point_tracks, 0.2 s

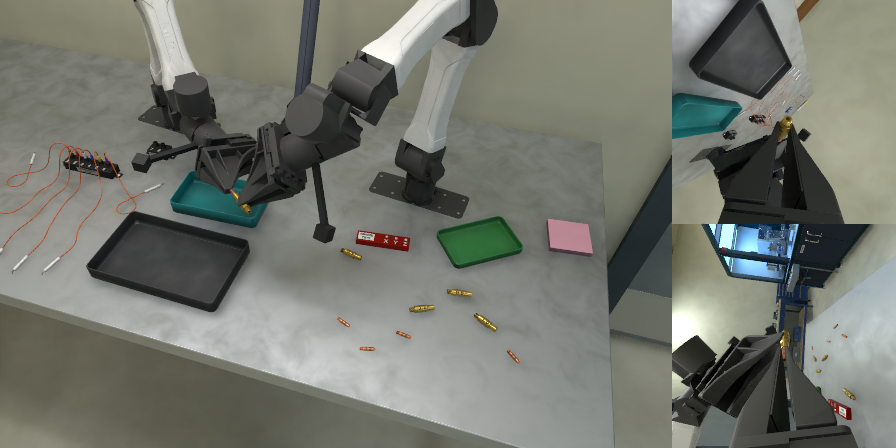R -176 -58 844, 60 62 -52, -29 76 58, 5. L -137 -35 821, -86 31 41, -49 -23 -84, 11. Camera 763, 0 -69 -73
0: (189.1, 145.1, 0.906)
1: (225.0, 179.8, 0.837)
2: (222.4, 192.3, 0.851)
10: (311.5, 173.0, 0.772)
11: (239.6, 197.8, 0.808)
12: (252.1, 203.1, 0.834)

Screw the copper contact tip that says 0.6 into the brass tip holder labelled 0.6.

0: (189.2, 146.0, 0.907)
1: (222.9, 182.7, 0.838)
2: (224.6, 191.6, 0.853)
10: (311.5, 173.1, 0.772)
11: (240.5, 198.2, 0.810)
12: (251.2, 202.7, 0.832)
